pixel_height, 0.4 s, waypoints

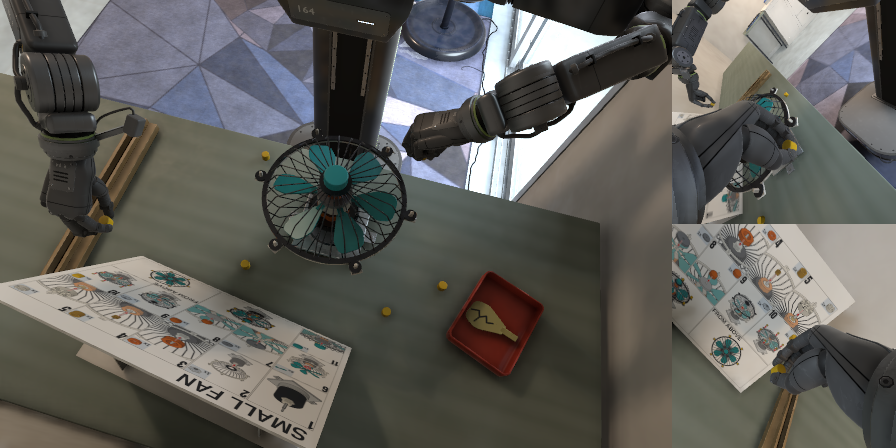R -324 561 264, 0 100 0, -21 0 -98, 7, tips 14 29 104, 21 48 106, 5 48 105, -8 36 47, -18 35 42. L 168 561 398, 1 100 -1, 96 -1 -30, 7, tips 12 -29 104, 20 -49 105, 5 -48 105, -8 -36 47, -19 -35 43. Base. Camera 732, 3 90 42, 100 -4 0

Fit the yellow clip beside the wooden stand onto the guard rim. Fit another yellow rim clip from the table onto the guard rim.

R180224178500438499493t502516493i497491496m500491496r500500500l500499501 L389136174501536500493t502483494i498509496m500508496r500500500l501501500 B500500500
